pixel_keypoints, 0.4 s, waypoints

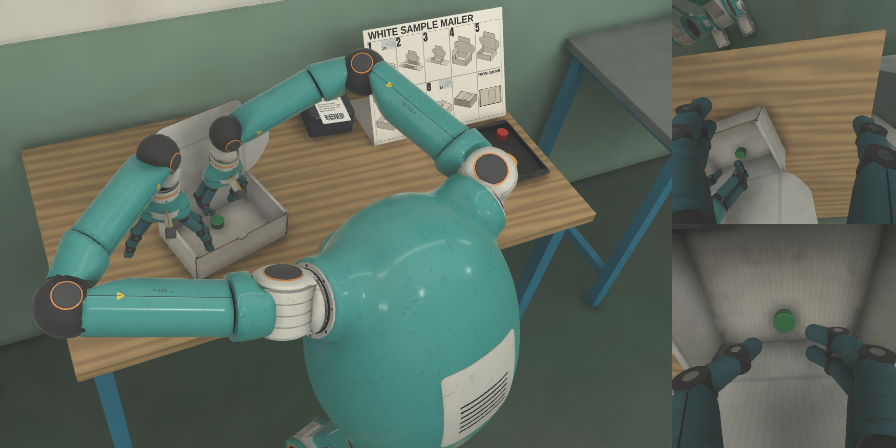R -261 -49 1656, -19 56 81, -78 41 -46, 40, tips 0 -29 145, 12 28 146, -12 28 147. L -317 42 1398, -9 67 74, -96 13 -23, 126, tips 0 76 146, 12 -74 147, -12 -74 147. Base. Camera 2123, 10 -66 -75

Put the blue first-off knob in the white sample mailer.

R394408495403449496378467494t500496500i500506500m500504500 L329467500t500500500i500500500m500500500 B500500500
